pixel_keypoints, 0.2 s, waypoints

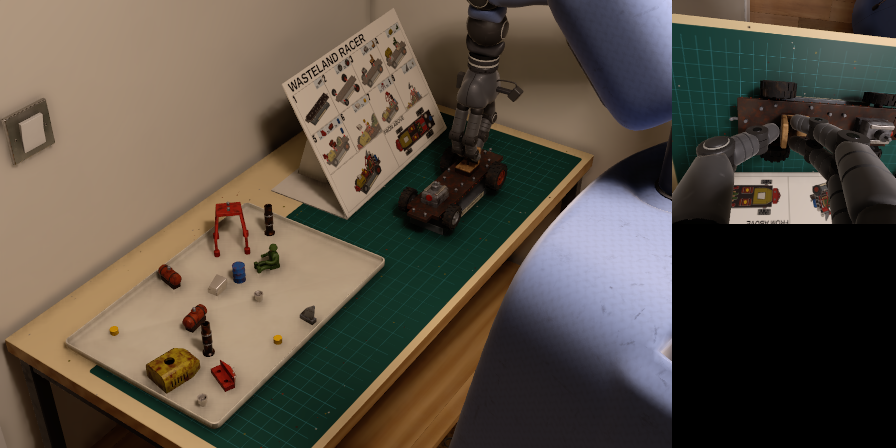R 280 -157 1970, -2 82 57, -57 46 -68, 12, tips 0 -18 176, 15 18 177, -15 17 177. Base. Camera 1151, -1 -80 -59

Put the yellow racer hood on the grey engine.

R642291494644361501628382487t500477501i500523501m500522501 B500500500
